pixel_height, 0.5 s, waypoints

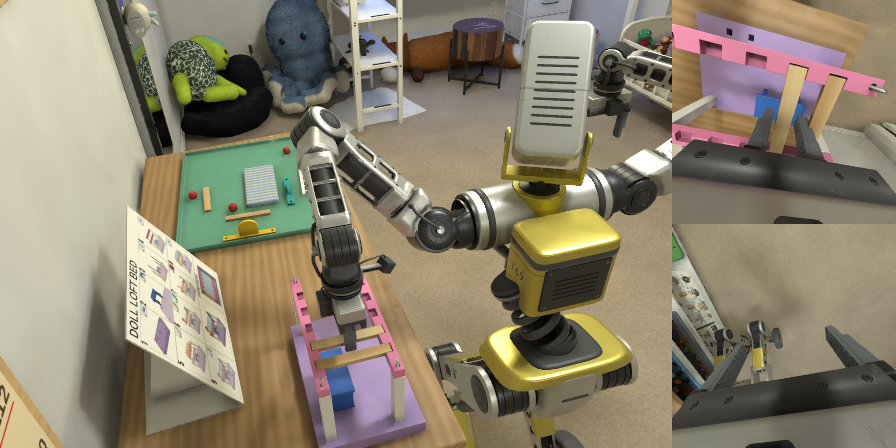R 628 693 1243, 0 100 0, 97 0 22, 110. L -36 732 643, 0 100 0, 24 0 -97, 31. Base. Camera 913, -5 60 80, 100 8 0

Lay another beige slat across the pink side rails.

R595135220 L344319205500513500500 B500500500
